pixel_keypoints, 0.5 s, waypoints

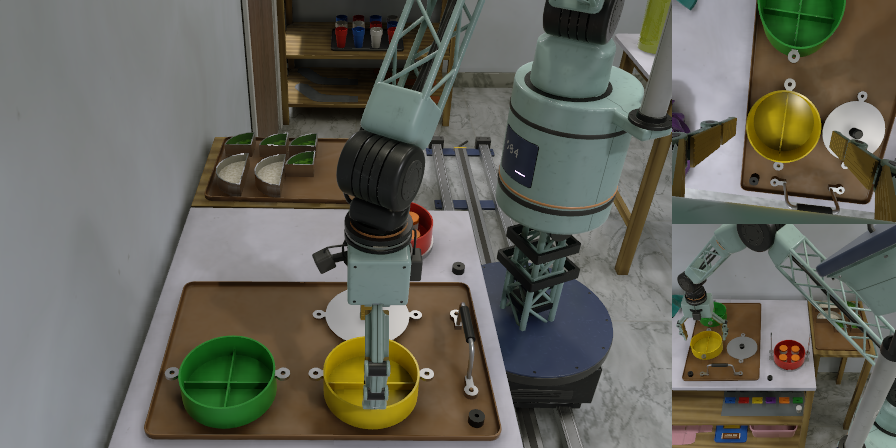R 55 206 1046, 0 81 59, 1 -59 81, 168. Base. Camera 867, 0 -81 -59

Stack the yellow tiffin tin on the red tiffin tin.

R537643524
